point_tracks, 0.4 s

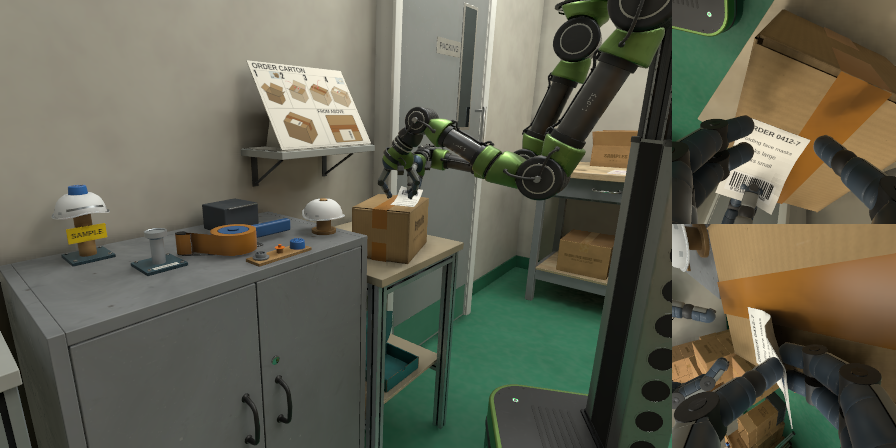R 248 -110 1366, -31 82 -48, 29 57 77, 0, tips 0 -8 145, 12 5 146, -12 5 146. L 196 -96 1254, 13 82 55, -98 4 17, 46, tips 0 32 146, 12 -31 147, -12 -31 147. Base. Camera 436, -1 -97 -25
0: (416.7, 163.5, 1.424)
1: (408.6, 188.4, 1.358)
2: (409.5, 192.1, 1.373)
3: (0.000, -0.008, 0.145)
4: (0.012, 0.005, 0.146)
5: (-0.012, 0.005, 0.146)
10: (396.9, 156.3, 1.188)
11: (388.0, 192.6, 1.260)
12: (409.6, 191.4, 1.249)
13: (0.000, 0.032, 0.146)
14: (0.012, -0.031, 0.147)
15: (-0.012, -0.031, 0.147)
base: (0.000, 0.000, 0.000)

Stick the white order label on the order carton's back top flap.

0: (414.8, 163.7, 1.418)
1: (407.0, 188.7, 1.351)
2: (407.9, 192.5, 1.367)
3: (0.000, 0.000, 0.141)
4: (0.012, -0.001, 0.144)
5: (-0.012, 0.001, 0.145)
10: (399.5, 159.8, 1.218)
11: (390.7, 195.0, 1.290)
12: (411.9, 193.9, 1.279)
